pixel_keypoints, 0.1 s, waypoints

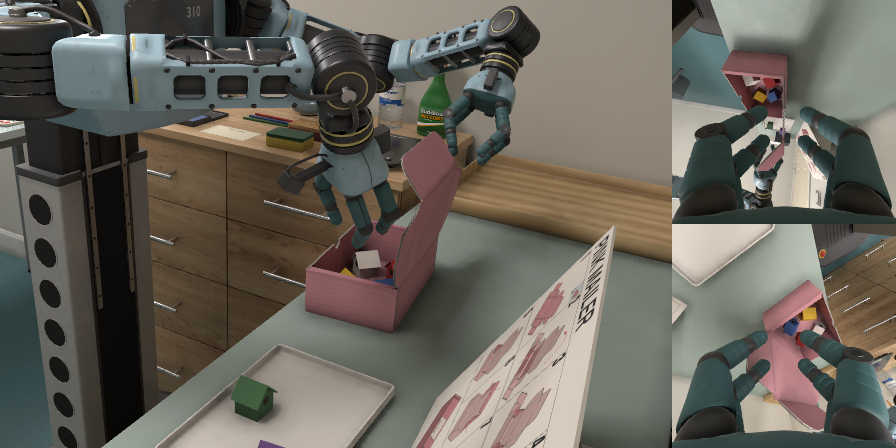R 28 -4 863, 11 69 72, -54 -57 62, 33, tips 18 -25 131, 19 24 131, -19 24 131, -19 -24 131. L 214 -122 1113, -38 90 -19, 90 32 -29, 33, tips 18 24 131, 19 -25 131, -19 -24 131, -19 24 131. Base. Camera 1313, 5 -92 -39

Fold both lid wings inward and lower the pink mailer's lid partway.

R558400438583502470541476456t500500500i500501500m500501500r500499500 L655291500647395500614379501i500500500m500500500r500500500 B500500500
